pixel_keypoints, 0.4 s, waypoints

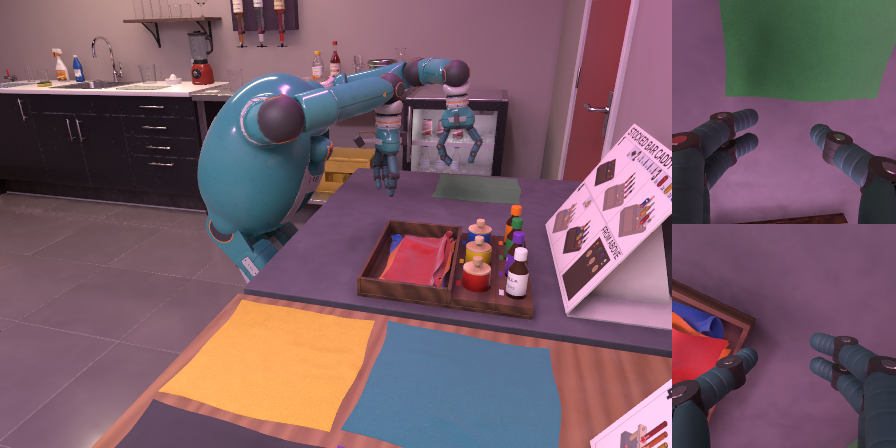R 126 -94 1191, 2 93 38, -22 -37 90, 44, tips 0 -31 146, 12 30 147, -12 30 146. L 354 -187 1372, 13 93 34, 94 -1 -34, 44, tips 0 31 145, 12 -30 147, -12 -30 146. Base. Camera 485, -2 -92 -38

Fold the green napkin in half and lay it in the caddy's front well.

R595345572602416578585410561t500500500i500500500m500500500 L633326554641386556622386553t500500500i500500500m500500500
